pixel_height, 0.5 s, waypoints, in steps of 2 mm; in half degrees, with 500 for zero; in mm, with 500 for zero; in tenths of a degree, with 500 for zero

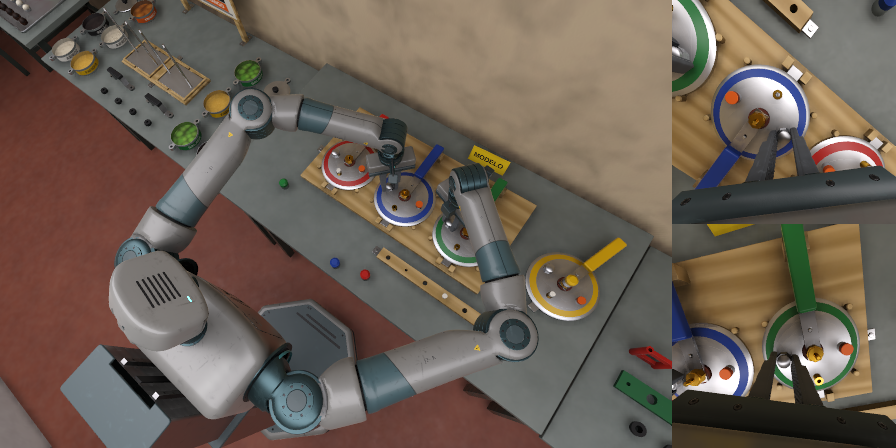R 204 1060 415, 0 100 0, 52 1 -85, 26. L 36 1060 546, -1 100 -1, -99 -1 -16, 25. Base. Camera 1961, -11 92 37, 99 12 0

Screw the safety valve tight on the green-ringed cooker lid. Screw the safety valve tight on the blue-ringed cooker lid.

R449221451499566500474 L389185451500567500475 B500500500
